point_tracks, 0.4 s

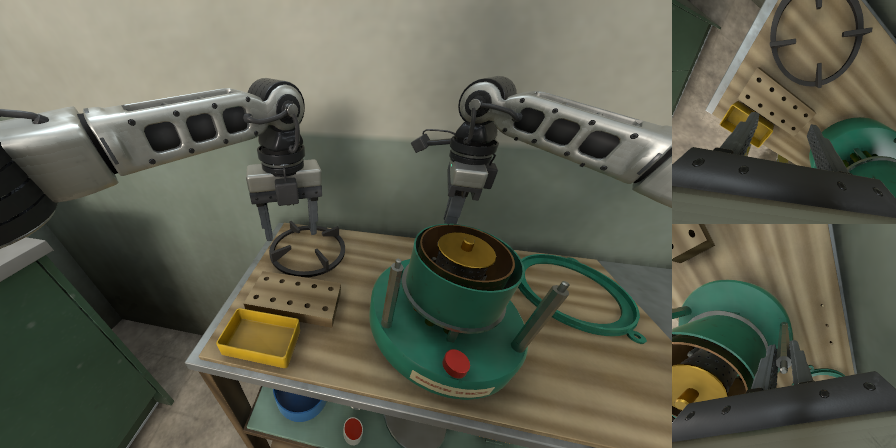R 223 -11 494, 0 82 57, 33 -54 77, 18. L -82 10 462, 0 82 57, 97 -13 19, 68. Base. Camera 458, 0 -82 -58
0: (467.9, 157.8, 0.425)
1: (449.7, 222.7, 0.480)
2: (449.4, 212.5, 0.509)
10: (282.5, 166.3, 0.394)
11: (314.2, 225.4, 0.471)
12: (265.4, 232.1, 0.454)
base: (0.000, 0.000, 0.000)

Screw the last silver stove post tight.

0: (468.5, 157.9, 0.425)
1: (447.0, 224.1, 0.476)
2: (452.0, 211.2, 0.513)
10: (282.5, 166.2, 0.394)
11: (314.4, 225.3, 0.471)
12: (265.2, 232.0, 0.454)
